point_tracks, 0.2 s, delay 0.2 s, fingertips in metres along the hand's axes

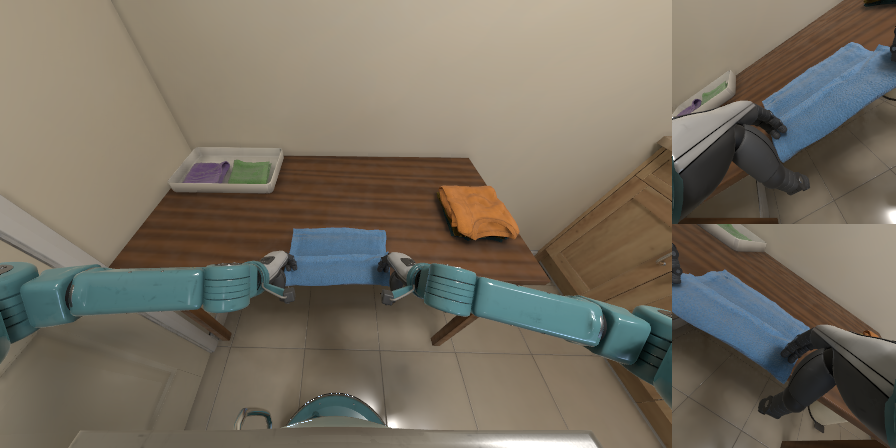R 123 149 562, -21 66 73, 0 -74 67, 72, tips 15 3 124, 21 90 126, 4 91 125. L -116 146 563, 20 66 73, 0 74 -67, 73, tips 15 -3 124, 21 -91 125, 4 -90 126. Base. Head 0 49. Camera 1353, 0 -66 -75
0: (404.9, 256.3, 0.475)
1: (386.9, 300.5, 0.531)
2: (381.7, 266.5, 0.593)
3 thumb: (0.015, 0.003, 0.124)
4 index: (0.021, 0.090, 0.126)
5 middle: (0.004, 0.091, 0.125)
10: (268.7, 254.6, 0.476)
11: (286.0, 298.9, 0.532)
12: (291.0, 265.1, 0.594)
13 thumb: (0.015, -0.003, 0.124)
14 index: (0.021, -0.091, 0.125)
15 middle: (0.004, -0.090, 0.126)
base: (0.000, 0.000, 0.000)
head: (-0.001, 0.849)

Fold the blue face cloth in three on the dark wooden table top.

0: (406.2, 273.1, 0.464)
1: (384.9, 303.0, 0.550)
2: (381.6, 266.0, 0.590)
5 middle: (0.004, 0.091, 0.126)
10: (267.5, 271.5, 0.466)
11: (287.9, 301.7, 0.552)
12: (291.0, 264.8, 0.592)
head: (0.001, 0.850)
